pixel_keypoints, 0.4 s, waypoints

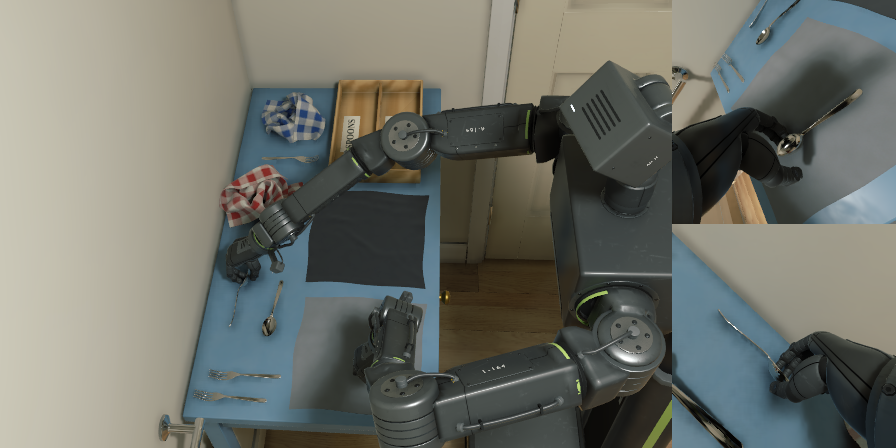R -189 112 1645, 8 60 79, -100 1 9, 13, tips 13 27 105, 20 56 105, 5 49 106, -8 34 56, -18 33 50. L 90 281 1477, 41 63 66, 91 -19 -38, 37, tips 12 -15 105, 20 -64 106, 5 -64 105, -8 -34 56, -18 -33 50. Base. Camera 2154, -8 -60 -79

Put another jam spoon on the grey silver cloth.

R401528500415577500406577499t501509498i500497500m500496499r500500499l501500500 L522669500561716499531721501t500500500m500500500r500500500l501500499 B500500500
